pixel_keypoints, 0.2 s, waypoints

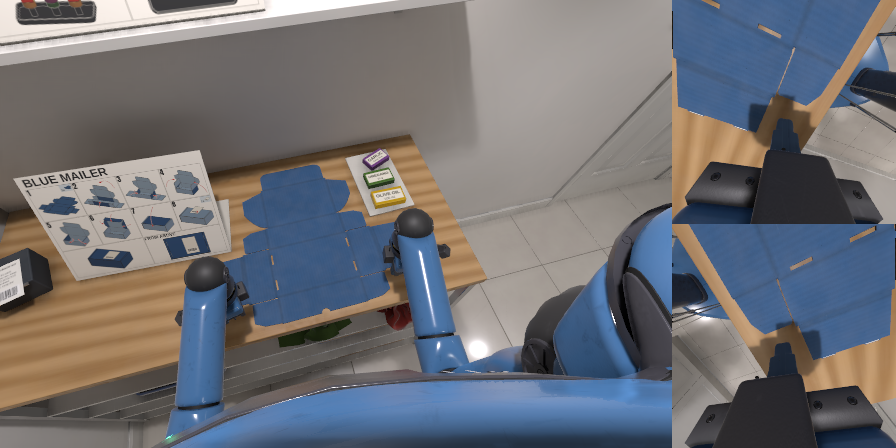R 160 121 870, 0 52 85, -6 -85 52, 0. L -244 215 814, 0 52 85, 46 76 -46, 0. Base. Camera 861, 0 -52 -85

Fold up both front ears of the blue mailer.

R565538520559573518558563517 L392604522406633519404623519 B500500500
